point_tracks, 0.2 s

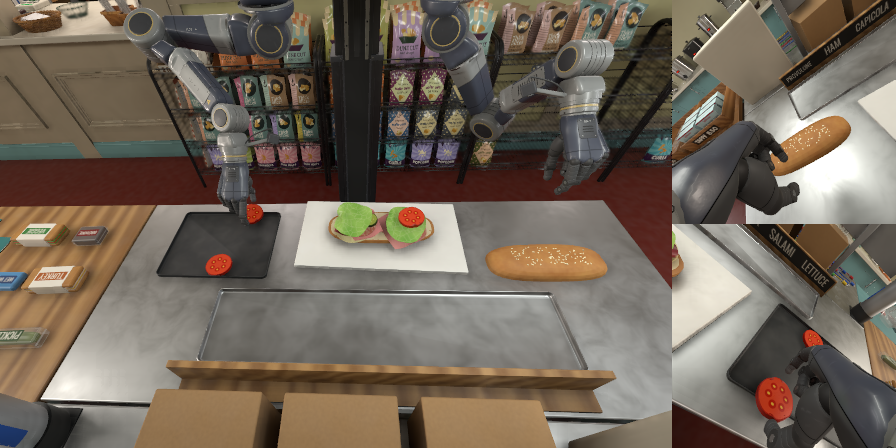R -232 -37 842, 6 61 79, -6 79 -61, 45, tips 15 7 119, 15 90 121, 6 44 74, -10 40 66, -21 39 60. L 469 -90 670, 5 67 74, -4 -74 67, 18, tips 15 -24 124, 15 -69 125, 6 -43 74, -10 -40 66, -21 -39 60. Base. Camera 617, -5 -67 -74
0: (235.3, 176.9, 0.747)
1: (251.7, 200.4, 0.862)
2: (246.4, 218.6, 0.822)
3: (0.015, 0.007, 0.119)
4: (0.015, 0.090, 0.121)
5: (0.006, 0.044, 0.074)
6: (-0.010, 0.040, 0.066)
7: (-0.021, 0.039, 0.060)
10: (583.3, 131.6, 0.581)
11: (548.7, 175.5, 0.683)
12: (557.5, 186.8, 0.658)
13: (0.015, -0.024, 0.124)
14: (0.015, -0.069, 0.125)
15: (0.006, -0.043, 0.074)
16: (-0.010, -0.040, 0.066)
17: (-0.021, -0.039, 0.060)
base: (0.000, 0.000, 0.000)

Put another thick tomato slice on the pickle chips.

0: (234.5, 170.8, 0.741)
1: (250.6, 197.7, 0.852)
2: (244.9, 214.7, 0.811)
3: (0.015, 0.007, 0.118)
4: (0.015, 0.087, 0.120)
7: (-0.021, 0.039, 0.059)
10: (583.3, 131.3, 0.581)
11: (548.7, 175.3, 0.683)
12: (557.4, 186.4, 0.658)
14: (0.015, -0.070, 0.125)
16: (-0.010, -0.040, 0.065)
